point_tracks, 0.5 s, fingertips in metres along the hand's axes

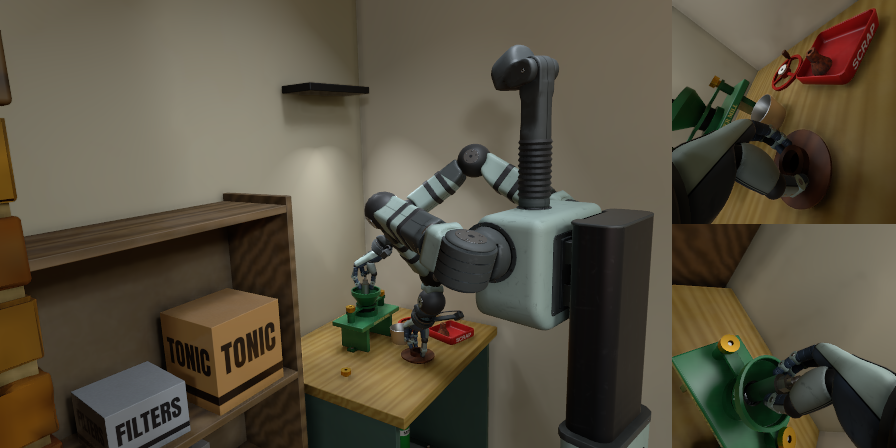R 89 188 1478, 5 98 18, -91 -3 42, 22, tips 11 21 105, 20 55 105, 5 56 105, -9 36 47. L 233 356 1377, 3 98 18, 32 16 -93, 38, tips 13 -14 104, 20 -64 105, 5 -65 105, -9 -33 55. Base. Camera 639, -5 -98 -18
0: (362.5, 246.4, 1.456)
1: (370.7, 285.3, 1.469)
2: (357.9, 284.2, 1.486)
3 thumb: (0.011, 0.021, 0.105)
4 index: (0.020, 0.055, 0.105)
5 middle: (0.005, 0.056, 0.105)
6 ring: (-0.009, 0.036, 0.047)
10: (417.0, 308.2, 1.356)
11: (422.1, 352.6, 1.350)
12: (412.2, 344.4, 1.404)
13 thumb: (0.013, -0.014, 0.104)
14 index: (0.020, -0.064, 0.105)
15 middle: (0.005, -0.065, 0.105)
16 ring: (-0.009, -0.033, 0.055)
base: (0.000, 0.000, 0.000)

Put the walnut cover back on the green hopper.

0: (363.9, 234.0, 1.453)
1: (375.9, 273.5, 1.460)
2: (355.6, 271.7, 1.490)
3 thumb: (0.012, 0.009, 0.104)
4 index: (0.020, 0.069, 0.105)
5 middle: (0.005, 0.070, 0.105)
6 ring: (-0.008, 0.034, 0.053)
10: (416.9, 304.9, 1.354)
11: (420.4, 348.1, 1.357)
12: (413.6, 342.5, 1.394)
13 thumb: (0.014, -0.033, 0.100)
14 index: (0.019, -0.055, 0.104)
15 middle: (0.005, -0.055, 0.103)
16 ring: (-0.009, -0.033, 0.054)
